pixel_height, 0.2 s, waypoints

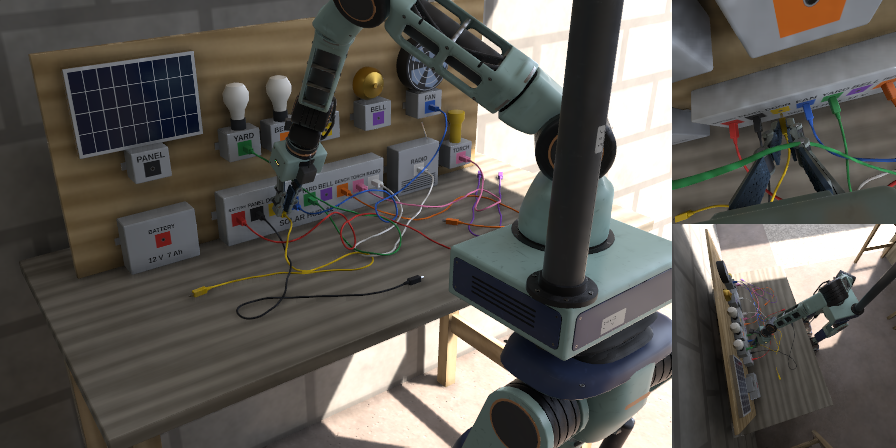R -132 603 1379, -28 87 41, 84 1 55, 11. Base. Camera 684, -1 43 90, 100 3 0

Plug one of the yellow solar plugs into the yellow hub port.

R280203081500500500489 B500500500
